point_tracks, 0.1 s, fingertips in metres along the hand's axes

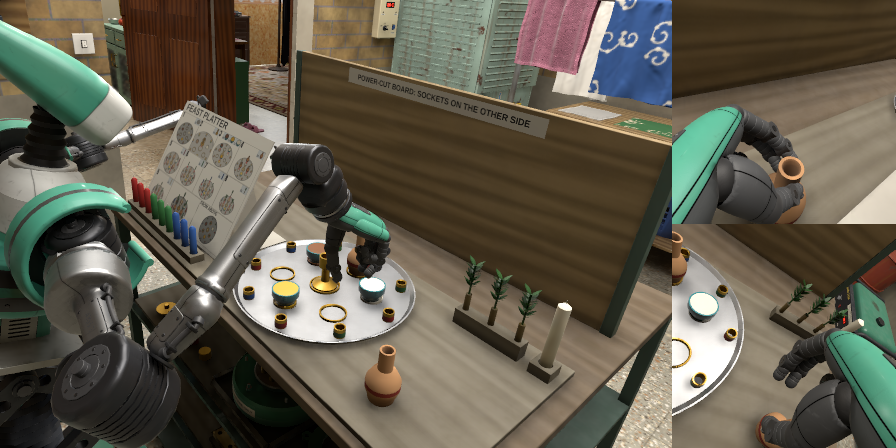R 25 73 780, -8 89 45, 86 -17 48, 36, tips 15 21 124, 23 72 125, 6 73 125, -10 40 66, -22 39 59. L -280 -172 1460, 25 91 -33, -92 12 -38, 16, tips 16 -31 124, 23 -61 125, 6 -62 125, -10 -40 62, -21 -40 56. Base. Camera 620, 7 -89 -45
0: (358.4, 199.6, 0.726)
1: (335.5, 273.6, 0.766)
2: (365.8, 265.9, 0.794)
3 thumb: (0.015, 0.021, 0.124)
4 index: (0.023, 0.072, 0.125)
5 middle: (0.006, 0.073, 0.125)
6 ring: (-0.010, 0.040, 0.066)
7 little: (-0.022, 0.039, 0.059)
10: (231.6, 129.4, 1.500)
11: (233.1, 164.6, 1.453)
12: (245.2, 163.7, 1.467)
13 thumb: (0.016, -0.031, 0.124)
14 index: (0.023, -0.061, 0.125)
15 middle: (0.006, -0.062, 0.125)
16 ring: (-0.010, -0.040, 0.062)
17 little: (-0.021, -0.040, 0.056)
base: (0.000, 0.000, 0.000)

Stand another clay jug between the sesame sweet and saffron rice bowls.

0: (358.5, 199.6, 0.727)
1: (335.6, 273.6, 0.767)
2: (365.9, 265.9, 0.794)
3 thumb: (0.015, 0.022, 0.124)
5 middle: (0.006, 0.072, 0.125)
6 ring: (-0.010, 0.040, 0.065)
7 little: (-0.021, 0.039, 0.059)
10: (231.4, 124.1, 1.492)
11: (235.6, 159.2, 1.448)
12: (242.7, 158.7, 1.457)
13 thumb: (0.020, -0.065, 0.109)
14 index: (0.021, -0.045, 0.118)
15 middle: (0.005, -0.045, 0.117)
16 ring: (-0.010, -0.040, 0.058)
17 little: (-0.021, -0.040, 0.054)
